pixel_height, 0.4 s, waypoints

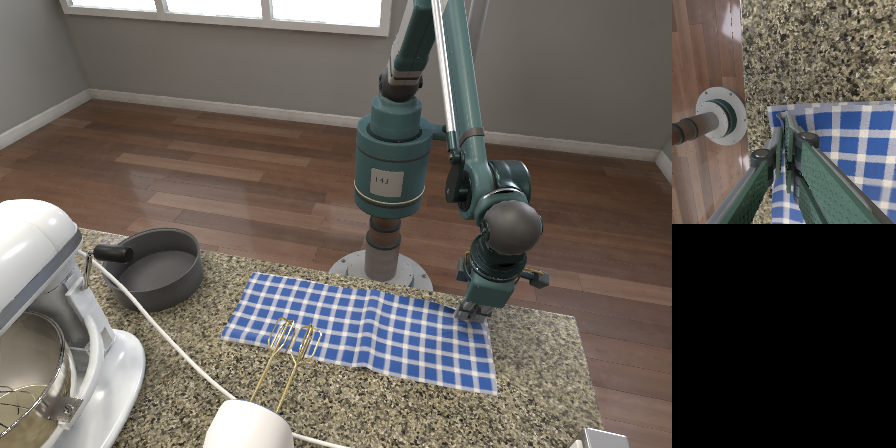R 288 691 557, 7 97 25, -25 26 -93, 2. Camera 723, 0 63 77, 100 0 0

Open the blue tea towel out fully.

R474300079500500500503
